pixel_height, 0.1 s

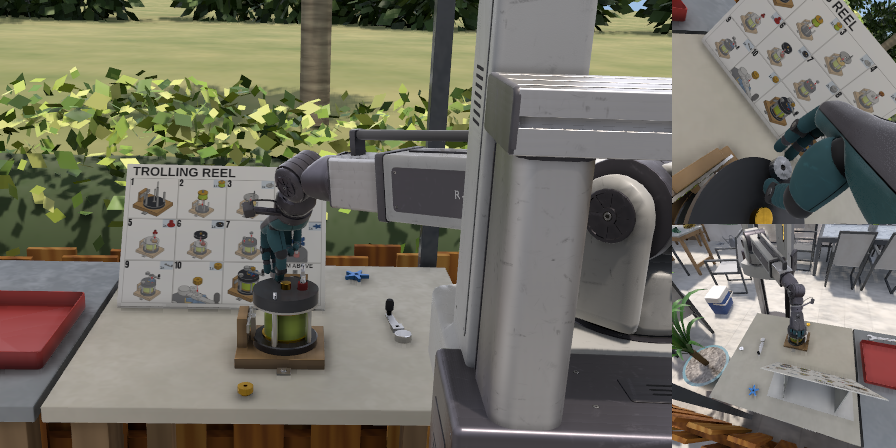R -95 483 1299, 2 100 0, -34 0 94, 31, tips 15 25 122, 24 71 123, 6 71 123, -9 31 78, -18 32 70. Base. Camera 621, 1 29 96, 100 -3 0

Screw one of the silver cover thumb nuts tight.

R275269139500449501490t499504501i500493500m500495500r500500500l501500500 B500500500
